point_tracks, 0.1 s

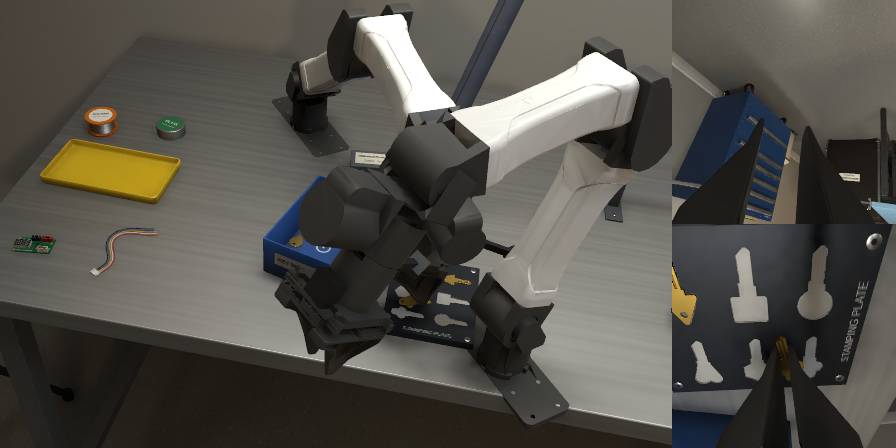R 120 99 1061, -23 74 63, 0 65 -76, 7. L -11 141 823, -52 78 34, 60 62 -50, 28. Camera 796, 5 -75 -66
0: (451.0, 231.0, 0.985)
1: (421.8, 287.9, 1.071)
2: (423.4, 302.1, 1.051)
10: (385.9, 269.7, 0.782)
11: (338.1, 371.3, 0.811)
12: (311.1, 339.3, 0.835)

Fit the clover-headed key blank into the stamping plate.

0: (450.8, 234.1, 0.987)
1: (421.3, 286.5, 1.079)
2: (423.4, 308.7, 1.047)
10: (386.0, 269.8, 0.782)
11: (338.3, 371.3, 0.811)
12: (311.3, 339.3, 0.835)
